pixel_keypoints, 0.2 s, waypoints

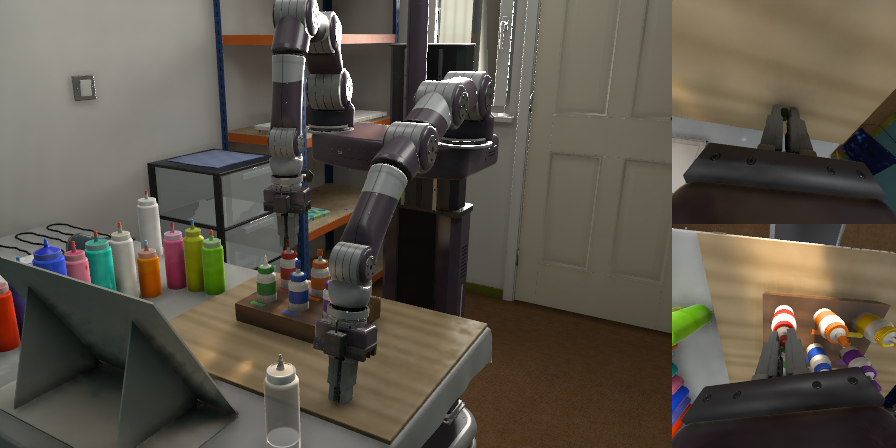R -107 38 1349, 1 95 30, 96 8 -27, 11. L 8 285 1008, -8 99 14, 87 14 -48, 11. Base. Camera 597, -1 -95 -30

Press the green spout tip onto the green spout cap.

R450451502443526503461529500 L510648499509752502499747497 B500499500
